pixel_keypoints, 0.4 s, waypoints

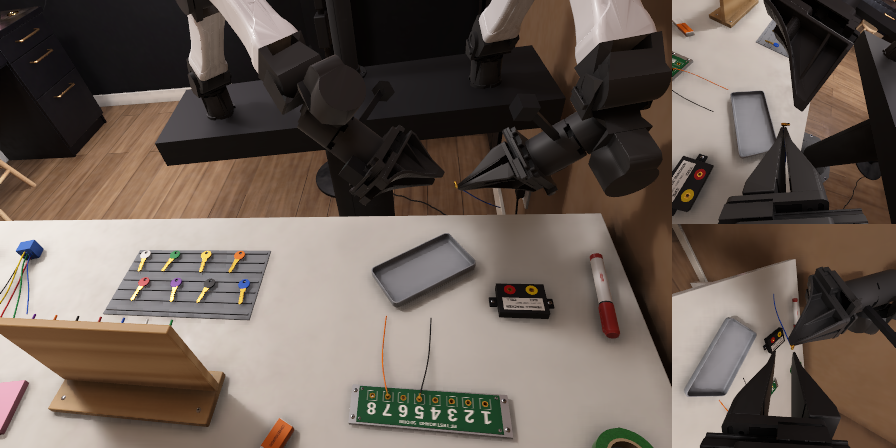R 139 -72 614, 80 58 12, 40 -37 -84, 20. L 186 -57 608, -69 44 57, -24 -89 39, 1. Camera 561, -16 -69 -71

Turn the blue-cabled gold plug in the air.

R549352491606436490624416489 L709370500626432498629447501
